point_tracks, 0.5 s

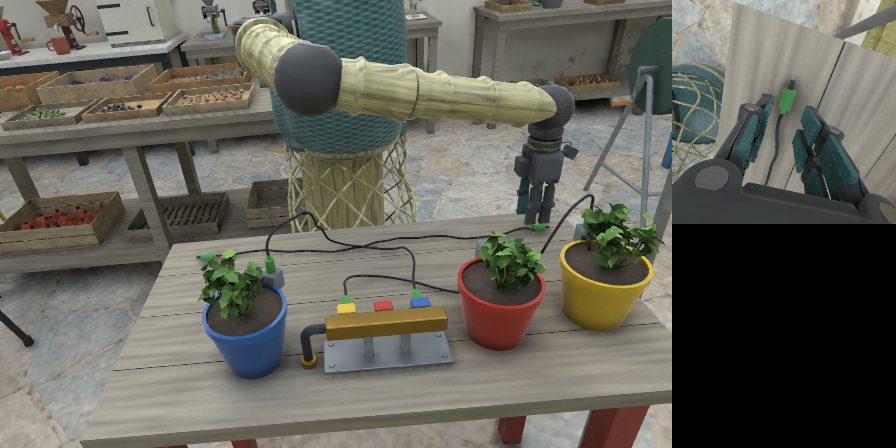R 435 -29 999, 9 85 52, 3 52 -86, 34. Camera 588, -8 -85 -52
0: (540.2, 159.6, 0.937)
1: (527.4, 204.0, 1.023)
2: (537.2, 216.1, 0.976)

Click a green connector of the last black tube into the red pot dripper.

0: (537.2, 174.4, 0.956)
1: (524.9, 216.8, 1.041)
2: (534.4, 229.2, 0.995)
